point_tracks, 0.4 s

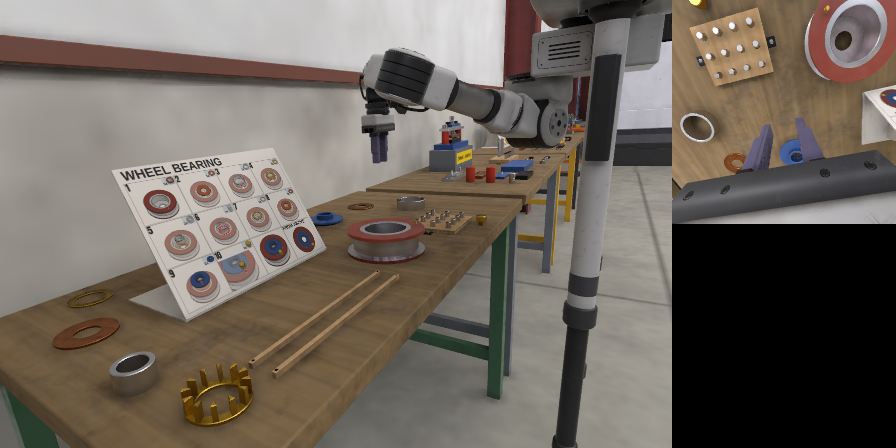R 125 -187 1123, 7 96 25, -56 25 -79, 32. Base. Camera 324, -7 -96 -25
0: (377.1, 113.6, 1.092)
1: (383.3, 156.2, 1.143)
2: (374.6, 158.3, 1.102)
base: (0.000, 0.000, 0.000)

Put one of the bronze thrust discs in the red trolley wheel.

0: (368.4, 125.2, 1.196)
1: (372.1, 164.2, 1.238)
2: (367.9, 165.4, 1.217)
